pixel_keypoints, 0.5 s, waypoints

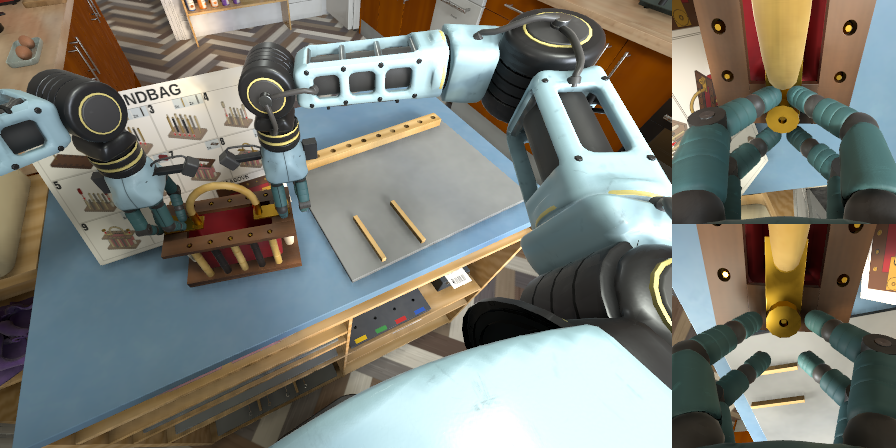R -82 -44 542, 0 59 81, -27 -78 57, 31, tips 18 -24 130, 19 23 131, -19 20 129, -19 -19 129. L -288 -4 515, 0 58 81, 22 79 -57, 3, tips 19 10 131, 19 -10 131, -19 -10 131, -19 10 131. Base. Head -31 54. Camera 559, 0 -59 -81

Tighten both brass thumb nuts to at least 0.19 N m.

R442379511461470515444447502t501500501i500501500m500504502r500496501 L295420500t500500500i500500500m500500500r500500500 B500500500
